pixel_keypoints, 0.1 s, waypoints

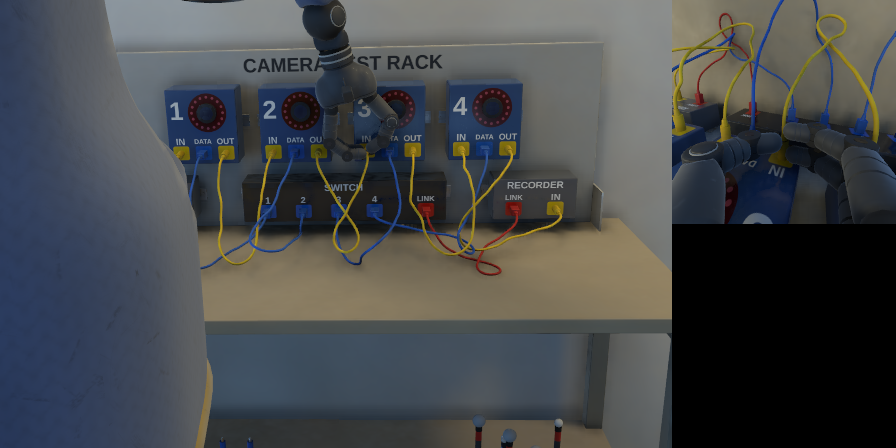R 57 -133 1482, 30 87 40, -96 27 13, 2, tips 0 -14 159, 15 8 160, -15 13 162. Camera 1294, -3 -95 -30

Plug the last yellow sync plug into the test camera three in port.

R511306500536390500522396500t500493499i500512499m500507498
